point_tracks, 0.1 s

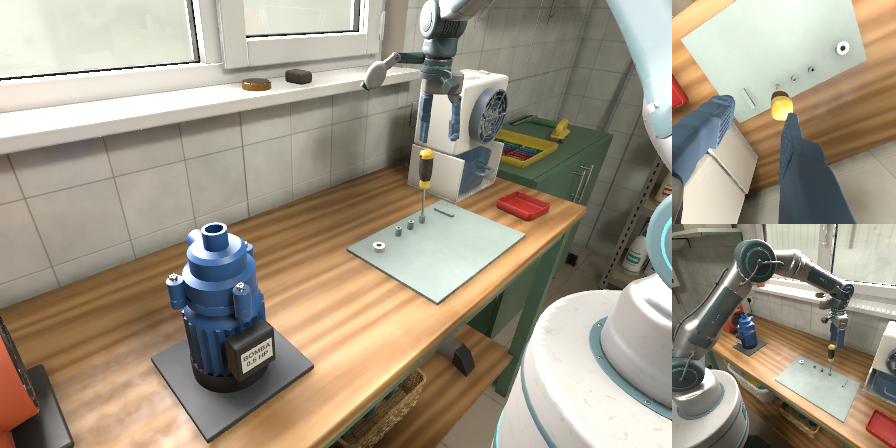R 216 -209 958, -2 86 51, -100 -3 0, 54. Base. Camera 539, 3 -86 -50
0: (433.1, 83.0, 0.897)
1: (441.1, 135.8, 0.958)
2: (410.2, 135.0, 0.958)
base: (0.000, 0.000, 0.000)

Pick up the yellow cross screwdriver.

0: (433.2, 82.9, 0.896)
1: (441.0, 135.7, 0.957)
2: (410.1, 134.8, 0.957)
